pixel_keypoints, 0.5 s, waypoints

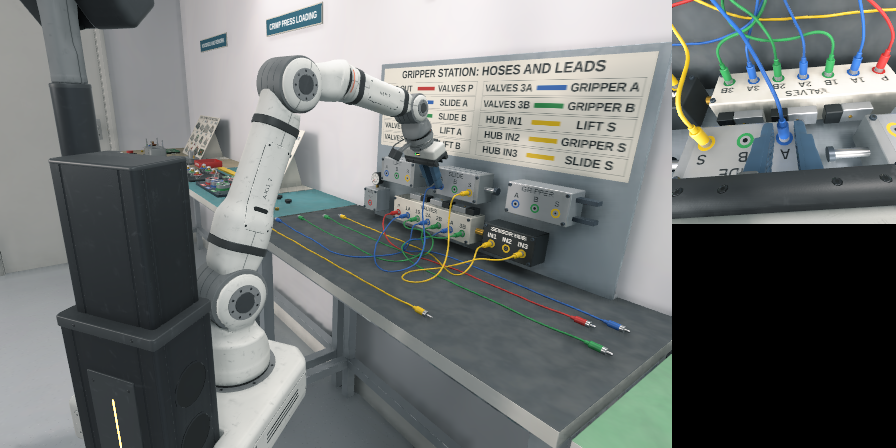R 270 -116 1128, 38 76 53, -58 -25 78, 21. Base. Camera 408, 2 -95 -30

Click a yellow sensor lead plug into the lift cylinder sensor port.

R550375482566431496554428490
